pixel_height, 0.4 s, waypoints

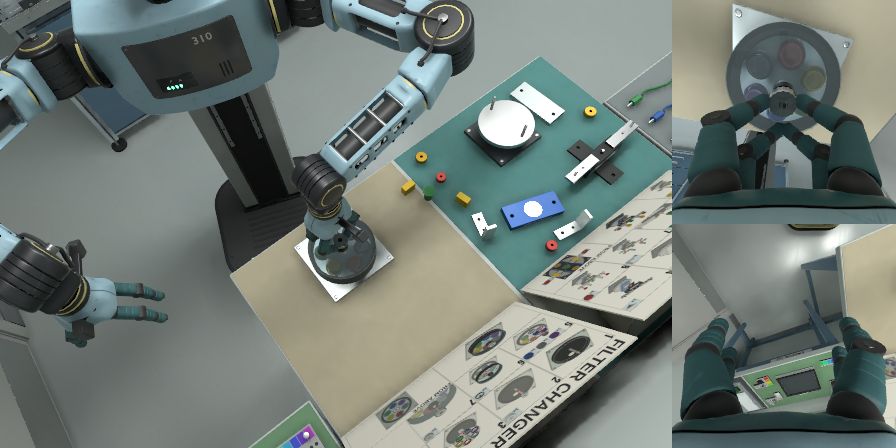R -424 761 189, 0 100 0, 96 0 28, 112, tips 19 -66 131, 19 66 131, -19 66 131, -19 -66 131. L -97 918 384, 0 100 0, -66 0 -75, 22, tips 19 18 130, 19 -20 131, -19 -5 130, -19 4 130. Base. Camera 995, -9 91 40, 100 10 0

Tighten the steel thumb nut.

R118318234500500500500 L341231078501621500485t500470483i500545468m500541461r500460462 B500500500
